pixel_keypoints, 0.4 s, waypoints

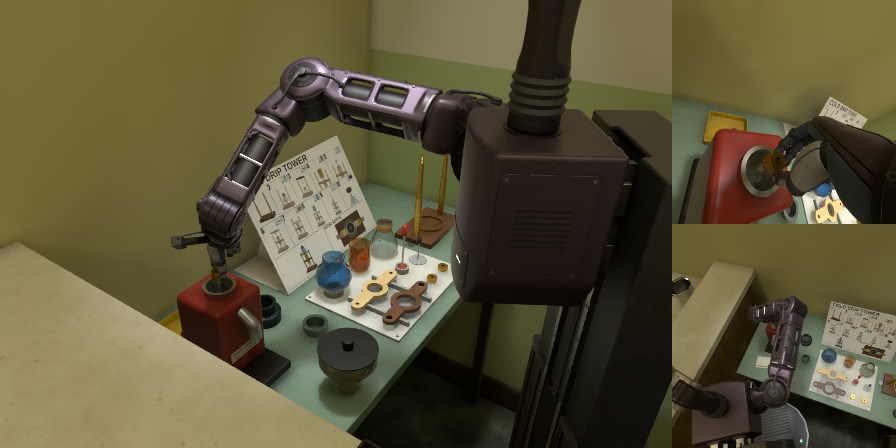R -223 90 1073, 1 86 51, -28 -48 83, 12, tips 9 26 103, 20 54 105, 5 49 103, -9 36 47, -18 35 43. Base. Camera 860, 0 -87 -50

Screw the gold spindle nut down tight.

R375488497382572502382563493t515527487i497481492m500494498r500500500l501499501 B500500500
